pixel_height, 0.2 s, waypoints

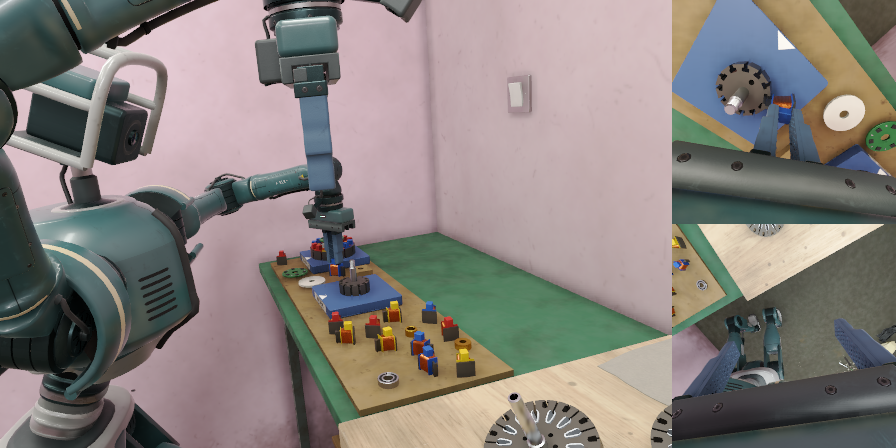R -19 55 469, 0 100 0, 3 0 -100, 110. L -37 357 1167, 0 100 0, -72 0 69, 14. Base. Camera 465, -2 23 97, 100 10 0

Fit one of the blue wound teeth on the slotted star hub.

R320166410 L335258105500500500486 B500500500
